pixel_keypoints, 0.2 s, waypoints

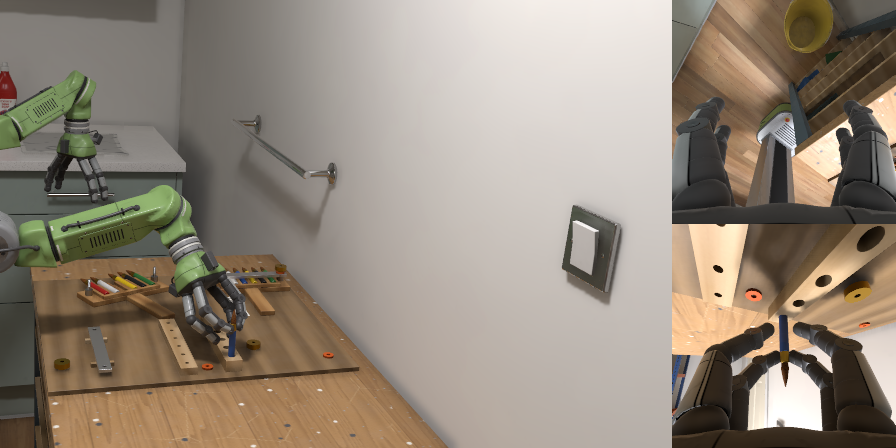R -194 189 1557, 48 85 -21, 63 -17 76, 20, tips 18 -18 146, 18 18 147, -18 11 146, -18 -10 145. L -647 -82 2167, -9 96 27, 89 20 -40, 126, tips 18 74 147, 18 -74 147, -18 -74 147, -18 74 147. Base. Camera 701, 9 -96 -27

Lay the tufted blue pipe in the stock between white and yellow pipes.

R361570500382661499400651501t500499500m500480490r500520490 L242379500 B500500500
